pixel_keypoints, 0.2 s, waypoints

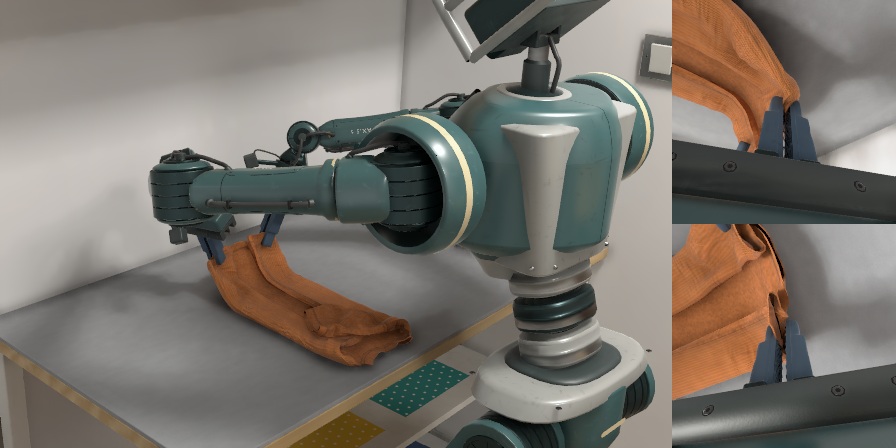R -136 29 1781, -36 93 9, -55 -29 78, 6. L -219 59 1697, 20 72 66, -88 -16 45, 4. Base. Camera 1545, 4 -93 -37

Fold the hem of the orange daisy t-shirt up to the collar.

R457421488440514487431507489 L367460489383534488391536488 B500500500
